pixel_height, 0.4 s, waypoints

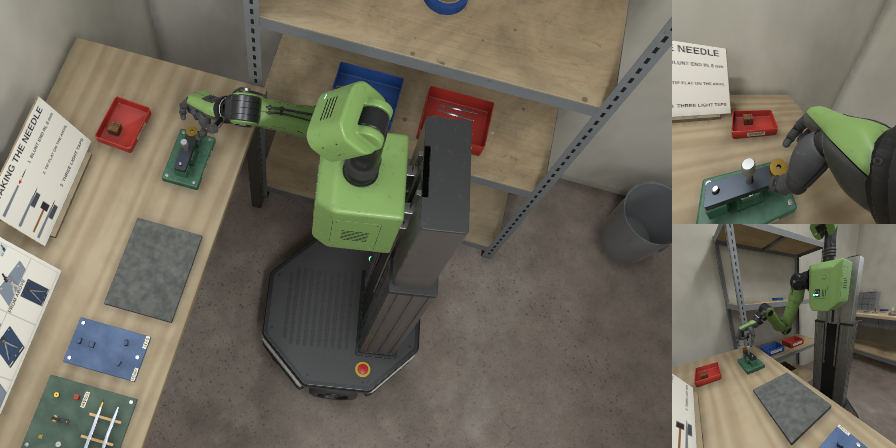R -248 1667 889, -35 92 -17, -61 -9 79, 33, tips 14 14 124, 15 79 125, 7 44 68, -10 40 61. Base. Camera 1774, 6 93 36, 100 -7 0

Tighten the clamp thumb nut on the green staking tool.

R184119152524475509501t500499500i500501500m500499505r500500504 B500500500
